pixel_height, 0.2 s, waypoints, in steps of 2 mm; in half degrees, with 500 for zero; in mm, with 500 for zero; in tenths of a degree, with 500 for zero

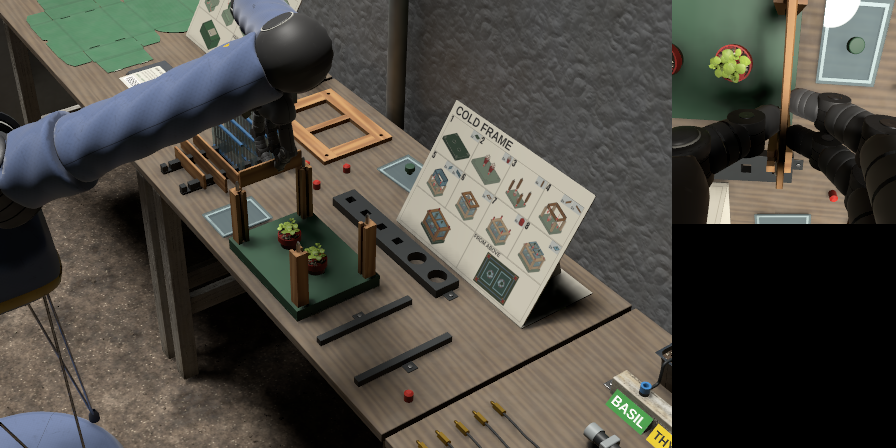R -131 1254 1853, -1 100 -1, -55 0 83, 1, tips 0 -12 177, 15 11 178, -15 11 178. Base. Camera 2237, 0 61 79, 100 1 0

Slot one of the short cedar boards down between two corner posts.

R275164484502499500499t500513495i500488495m500489495 B500500500
